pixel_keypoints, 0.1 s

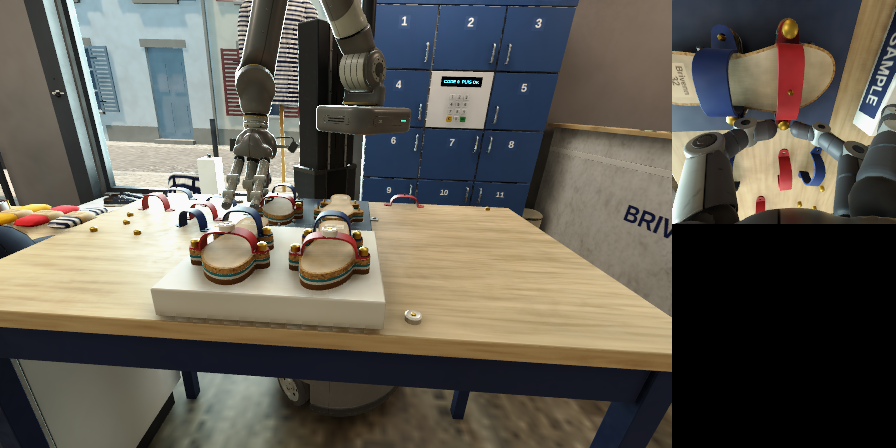R -198 -58 784, -4 97 23, -6 23 -97, 16, tips 0 -21 158, 30 124 158, 0 18 161, -30 124 158. Base. Camera 284, 3 -93 -36

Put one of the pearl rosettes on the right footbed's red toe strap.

R421389498424460503418464493t500496500i500501499m500504500r500500500 B500500500
